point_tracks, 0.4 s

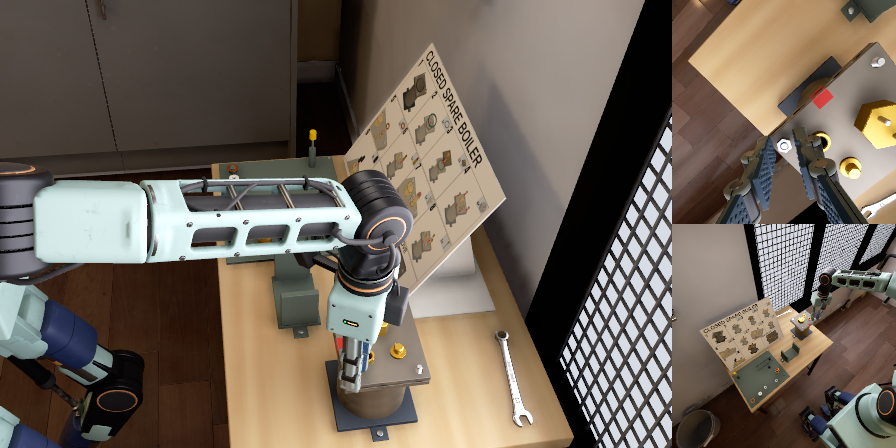R 25 187 946, -5 71 70, 32 -65 69, 22. Base. Camera 1735, 5 -71 -70
0: (360.5, 308.8, 0.862)
1: (348.9, 379.9, 0.931)
2: (358.7, 354.3, 0.960)
base: (0.000, 0.000, 0.000)

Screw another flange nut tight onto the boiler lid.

0: (360.4, 309.6, 0.863)
1: (348.8, 380.5, 0.932)
2: (358.7, 355.0, 0.961)
